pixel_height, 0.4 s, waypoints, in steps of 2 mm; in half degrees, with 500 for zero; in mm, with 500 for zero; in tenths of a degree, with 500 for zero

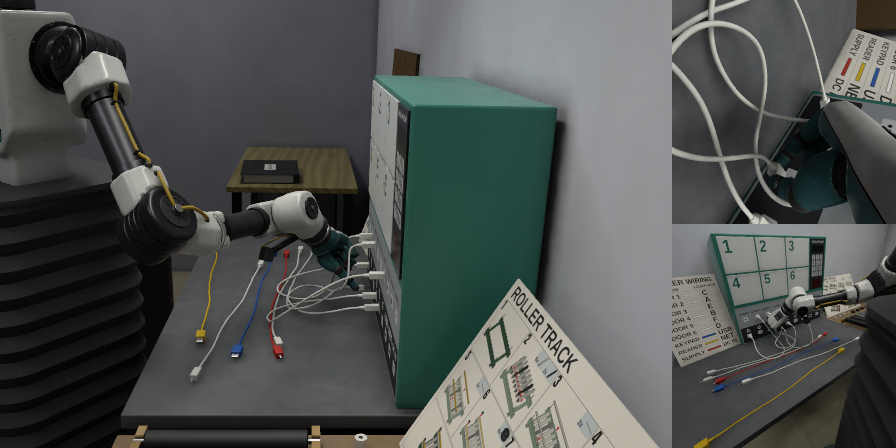R 46 516 1301, 66 74 -14, -3 21 98, 1, tips 13 36 125, 16 58 126, 6 45 63, -10 43 56, -22 42 51. Base. Camera 1386, 1 28 96, 100 -2 0

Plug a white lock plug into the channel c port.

R352282435500503500499t503510497i501489496m500500500r500500500l500500500 B500500500
